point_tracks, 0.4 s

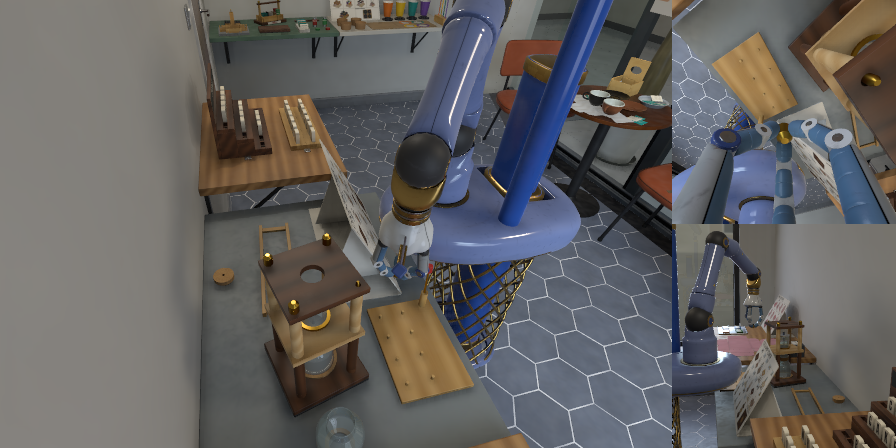R 114 82 709, -2 67 74, -71 -53 47, 12, tips 0 -14 146, 13 7 146, -12 7 146. Base. Camera 815, 2 -77 -64
0: (406.7, 224.1, 0.620)
1: (403.7, 272.7, 0.701)
2: (390.0, 262.5, 0.716)
3: (0.000, -0.014, 0.146)
4: (0.013, 0.007, 0.146)
5: (-0.012, 0.007, 0.146)
base: (0.000, 0.000, 0.000)

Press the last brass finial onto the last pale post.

0: (370.2, 214.6, 0.555)
1: (368.3, 267.1, 0.639)
2: (359.1, 260.4, 0.648)
3: (0.000, -0.003, 0.141)
4: (-0.001, -0.001, 0.138)
5: (0.001, 0.000, 0.139)
